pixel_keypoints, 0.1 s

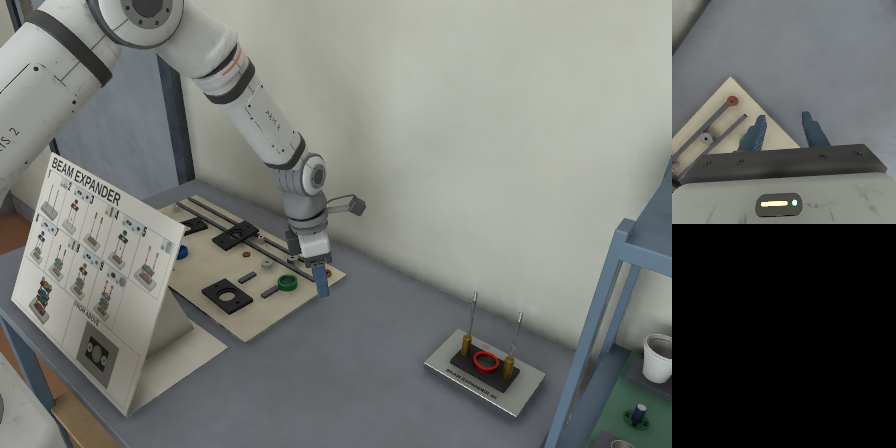R -29 106 940, 13 85 52, 19 49 -85, 51. Base. Camera 629, 0 -86 -51

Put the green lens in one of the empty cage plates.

R459490532465556528465588528 B500500500
